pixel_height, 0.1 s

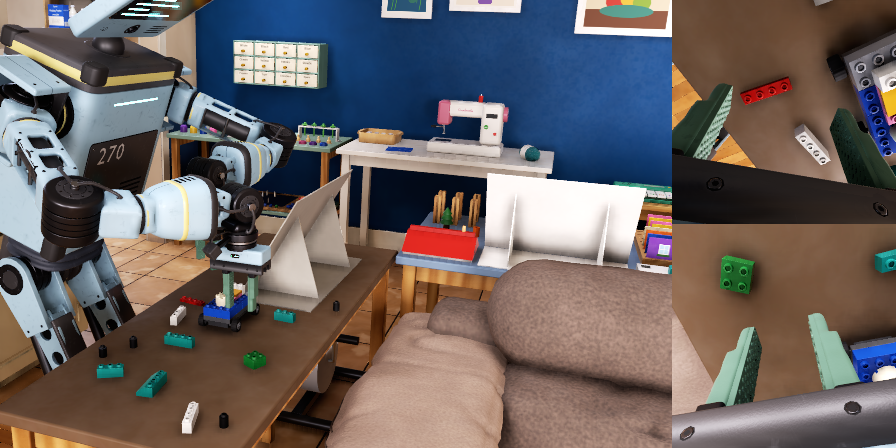R -171 542 1290, 1 100 0, -95 1 31, 38. L -285 544 1555, -1 100 0, 53 1 -85, 77. Base. Camera 655, 1 28 96, 100 -4 0

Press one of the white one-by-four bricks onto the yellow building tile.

R240307112500500500500 L198267098499519500500 B500500500
